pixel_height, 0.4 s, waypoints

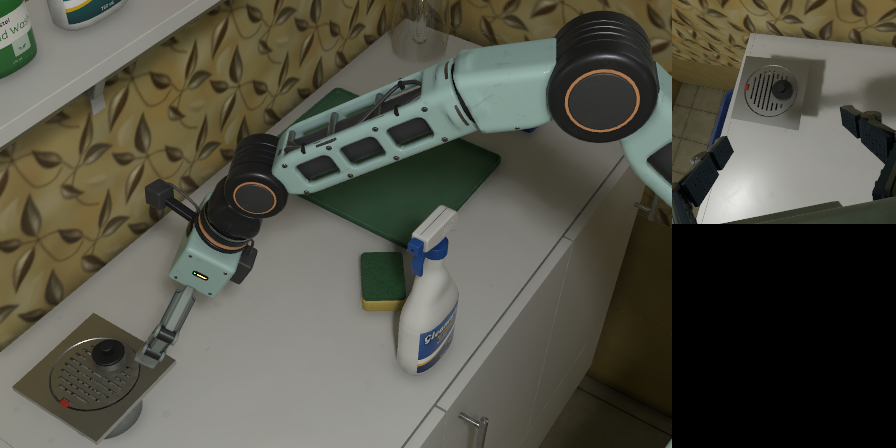R -221 885 744, -49 87 7, 16 1 99, 138. Base. Camera 1078, -1 70 71, 100 1 0

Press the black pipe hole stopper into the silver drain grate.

done
